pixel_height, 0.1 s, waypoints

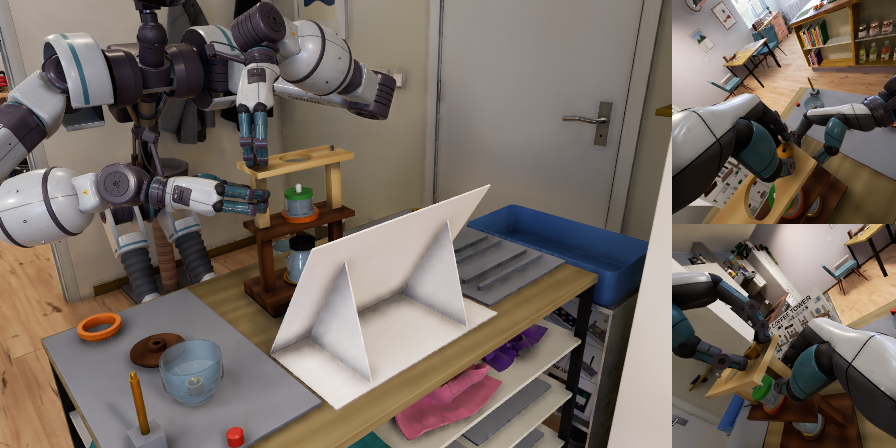R -169 342 1005, 81 25 52, 54 0 -84, 18, tips 21 39 153, 28 76 154, 6 77 154. L -162 260 1008, -1 100 0, -13 0 99, 31, tips 22 -32 153, 33 -84 155, 9 -83 154. Base. Camera 588, -1 38 93, 100 3 0

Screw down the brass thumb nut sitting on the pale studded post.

R256194244500499501486t507535487i501474489m500490496 L255153327500450499495t500499500i500505500m500504500 B500500500
